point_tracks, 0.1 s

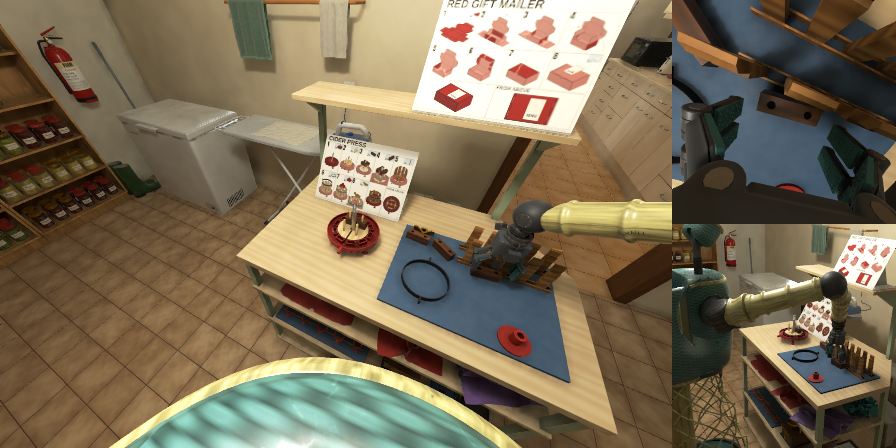R 510 147 761, 0 72 69, 94 24 -25, 102. Base. Camera 712, 0 -72 -69
0: (510.1, 243.6, 0.678)
1: (470.6, 262.6, 0.776)
2: (512.0, 273.4, 0.746)
base: (0.000, 0.000, 0.000)

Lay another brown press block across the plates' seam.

0: (509.0, 247.0, 0.687)
1: (470.2, 265.3, 0.785)
2: (511.0, 276.0, 0.755)
